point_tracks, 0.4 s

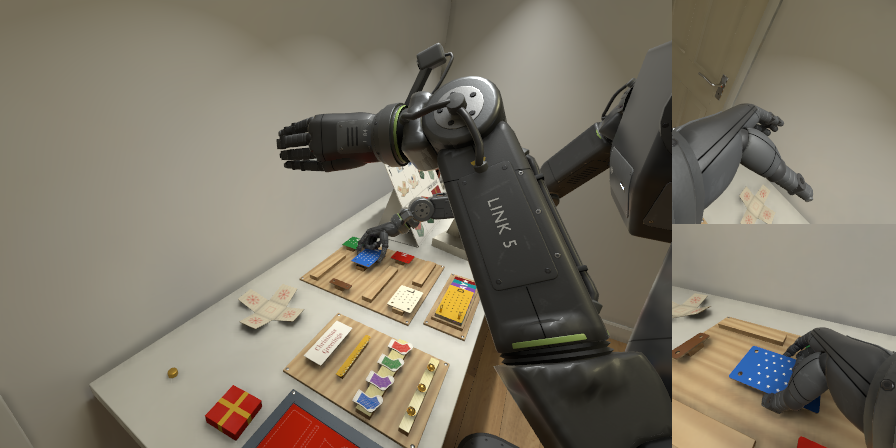R 98 94 920, -34 94 -10, -84 -25 49, 36, tips 13 5 104, 13 72 105, 5 37 60, -8 34 54, -18 33 48. L -22 -120 432, -29 -15 94, 95 -9 28, 81, tips 13 10 103, 18 -89 104, 3 -89 105, -11 -90 102, -24 -88 86. Base. Camera 1296, 2 -91 -42
0: (381.5, 216.7, 0.932)
1: (376.9, 257.8, 0.906)
2: (359.8, 252.0, 0.934)
3: (0.013, 0.005, 0.104)
4: (0.013, 0.072, 0.105)
5: (0.005, 0.037, 0.060)
6: (-0.008, 0.034, 0.054)
7: (-0.018, 0.033, 0.048)
10: (348.3, 122.6, 0.318)
11: (353.4, 135.6, 0.446)
12: (282.6, 136.5, 0.417)
13: (0.013, 0.010, 0.103)
14: (0.018, -0.089, 0.104)
15: (0.003, -0.089, 0.105)
16: (-0.011, -0.090, 0.102)
17: (-0.024, -0.088, 0.086)
base: (0.000, 0.000, 0.000)

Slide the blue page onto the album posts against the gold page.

0: (397.7, 211.7, 0.886)
1: (390.7, 254.0, 0.864)
2: (377.2, 249.6, 0.885)
3: (0.013, 0.008, 0.104)
4: (0.013, 0.070, 0.105)
6: (-0.008, 0.034, 0.053)
7: (-0.018, 0.033, 0.047)
10: (348.7, 122.3, 0.318)
11: (353.7, 135.5, 0.446)
12: (282.9, 136.3, 0.417)
